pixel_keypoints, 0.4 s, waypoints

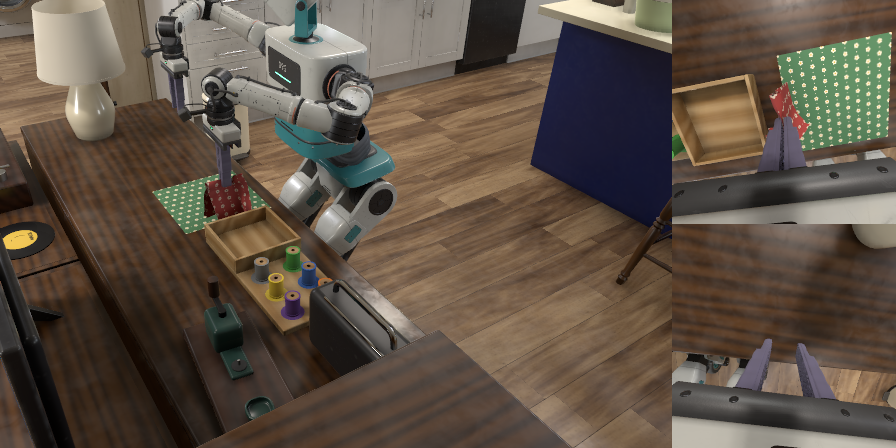R -516 -385 2012, -3 84 55, -52 -48 70, 40. L -282 -110 1565, -3 83 56, -52 -49 70, 2. Base. Camera 1659, 3 -83 -55

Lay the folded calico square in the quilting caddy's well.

R339271500 L387372497389432498393440495 B500500500
